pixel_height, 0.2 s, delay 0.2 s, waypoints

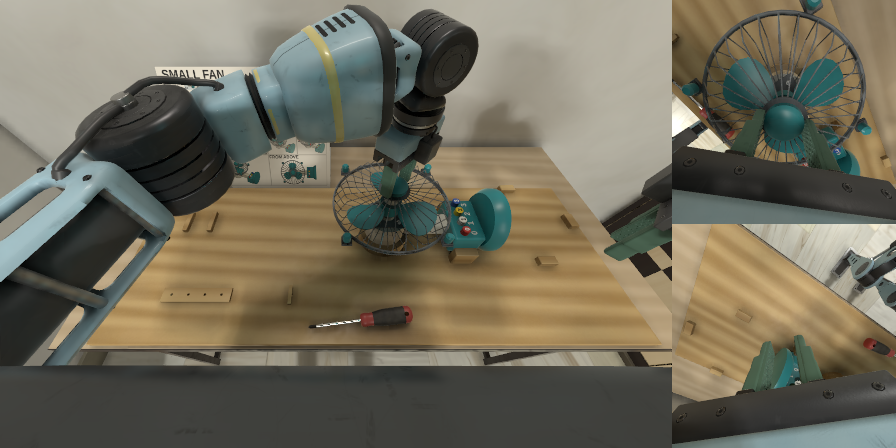R 402 289 173, 0 100 1, -71 1 -70, 26. L 112 322 323, 0 100 0, 70 0 71, 47. Base. Head 0 55. Camera 518, 0 82 58, 100 0 0

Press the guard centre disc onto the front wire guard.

R621241229500500501500 L394186186500500499490 B500500500
